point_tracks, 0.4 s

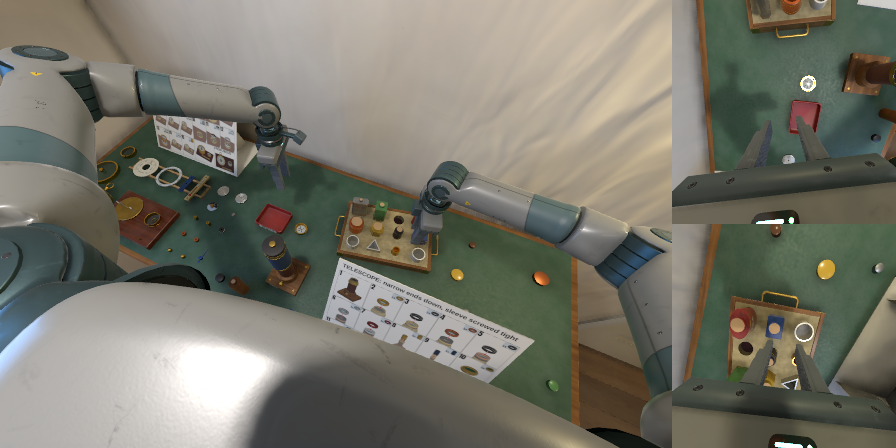R 249 31 787, 0 49 87, -19 86 -48, 41. L -169 -142 809, 0 49 87, -17 86 -49, 45. Base. Camera 811, -1 -49 -87
0: (426.8, 212.9, 0.682)
1: (414.9, 224.6, 0.802)
2: (414.1, 241.7, 0.772)
10: (274.6, 151.0, 0.705)
11: (279.6, 186.7, 0.793)
12: (285.1, 171.1, 0.825)
base: (0.000, 0.000, 0.000)

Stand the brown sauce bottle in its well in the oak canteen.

0: (425.5, 214.3, 0.674)
1: (414.0, 225.6, 0.794)
2: (413.2, 243.0, 0.765)
10: (271.6, 152.1, 0.697)
11: (277.3, 187.8, 0.787)
12: (282.9, 171.9, 0.818)
base: (-0.078, 0.004, 0.085)
